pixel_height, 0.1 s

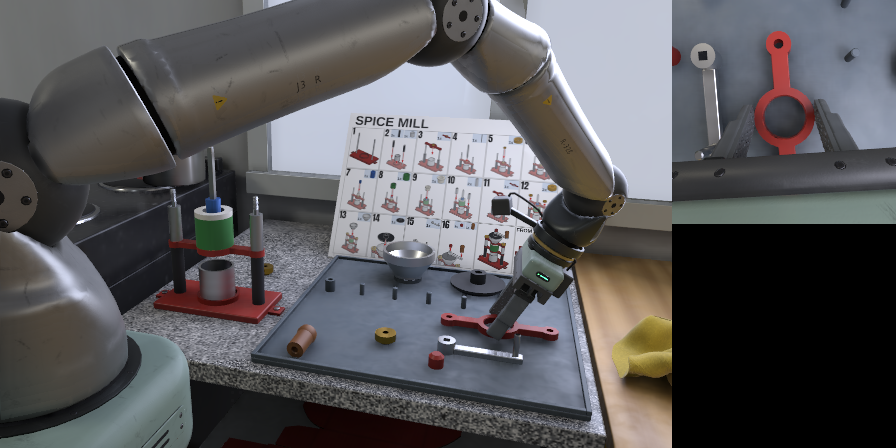R 236 383 763, -43 89 14, 29 -1 96, 57. Camera 414, 0 30 95, 100 -1 0

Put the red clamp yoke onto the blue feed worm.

R496296064500500500490
